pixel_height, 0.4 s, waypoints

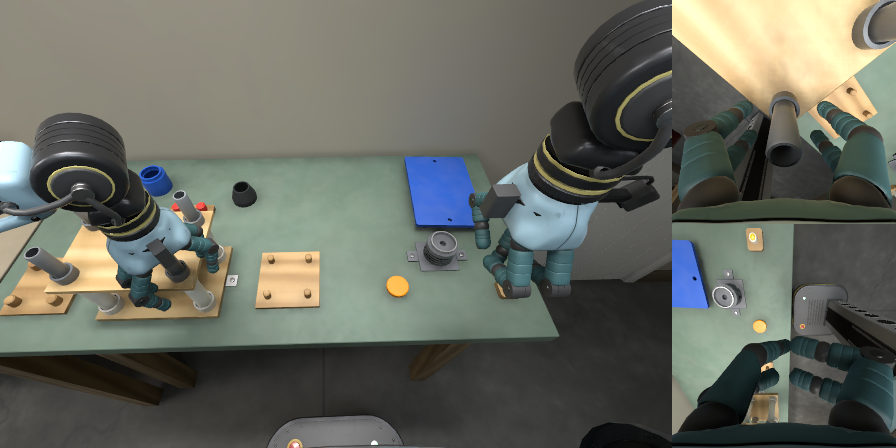R 189 315 181, 0 100 0, 4 0 -100, 0, tips 1 1 132, 19 13 105, -19 13 106, -19 -13 106. L -228 409 208, 0 100 0, 68 0 73, 67, tips 19 42 132, 19 -40 132, -19 -40 132, -19 40 132. Base. Camera 556, 0 80 60, 100 0 0

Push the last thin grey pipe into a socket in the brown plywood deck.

R495259242501499500500t499500500i500500500m500500500r500500501 L189284112500500500524t500511500i500487499m500486499r500513499 B500500500
